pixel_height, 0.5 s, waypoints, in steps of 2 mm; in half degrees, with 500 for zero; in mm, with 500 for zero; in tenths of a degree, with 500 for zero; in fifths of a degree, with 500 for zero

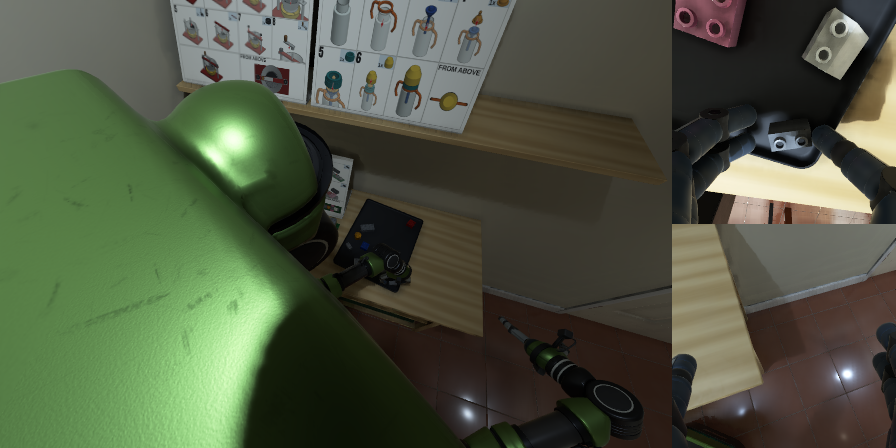R 586 751 59, 43 76 49, 83 -13 -54, 126, tips 0 -75 146, 12 74 147, -12 74 147. L 233 924 275, 0 100 0, 98 0 -20, 40, tips 0 29 145, 12 -28 147, -12 -28 147. Base. Head 58 59. Camera 1805, 0 86 51, 100 0 0

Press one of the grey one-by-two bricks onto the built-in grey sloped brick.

R530334527 L391280440500500500499t500499500i500501500m500501500 B500500500
